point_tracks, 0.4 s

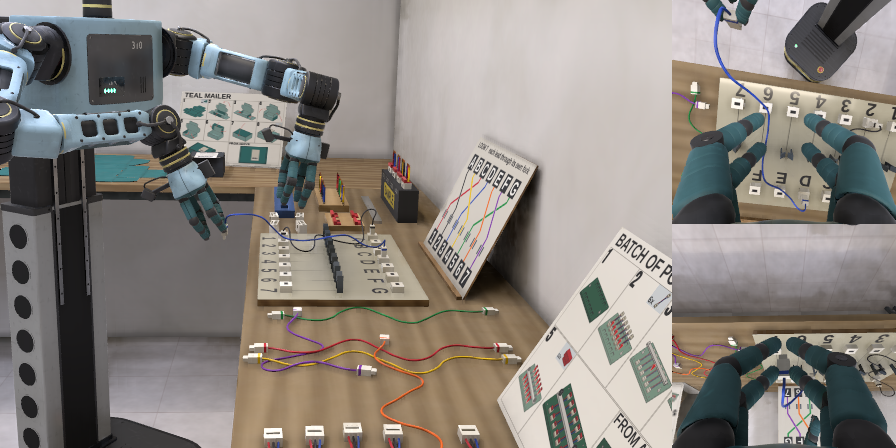R -238 7 1522, 43 87 25, -8 -24 97, 4, tips 19 -10 131, 19 10 131, -19 13 132, -19 -13 132. L -91 -56 1605, -26 94 20, -22 -26 94, 40, tips 18 28 131, 19 -28 131, -19 -28 131, -19 28 131. Base. Camera 509, 3 -97 -24
0: (182.2, 172.1, 1.492)
1: (211.6, 228.3, 1.510)
2: (212.6, 225.2, 1.533)
3: (0.019, -0.010, 0.131)
4: (0.019, 0.010, 0.131)
5: (-0.019, 0.013, 0.132)
6: (-0.019, -0.013, 0.132)
10: (305.3, 138.9, 1.581)
11: (288.1, 192.3, 1.634)
12: (293.0, 199.1, 1.577)
13: (0.018, 0.028, 0.131)
14: (0.019, -0.028, 0.131)
15: (-0.019, -0.028, 0.131)
16: (-0.019, 0.028, 0.131)
base: (0.000, 0.000, 0.000)

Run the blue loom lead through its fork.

0: (182.0, 172.1, 1.491)
1: (211.5, 228.2, 1.510)
2: (212.4, 225.2, 1.533)
3: (0.019, -0.009, 0.131)
4: (0.019, 0.009, 0.131)
5: (-0.019, -0.024, 0.107)
6: (-0.019, 0.024, 0.107)
10: (309.9, 139.7, 1.561)
11: (290.0, 193.1, 1.612)
12: (292.1, 199.3, 1.554)
15: (-0.019, -0.027, 0.131)
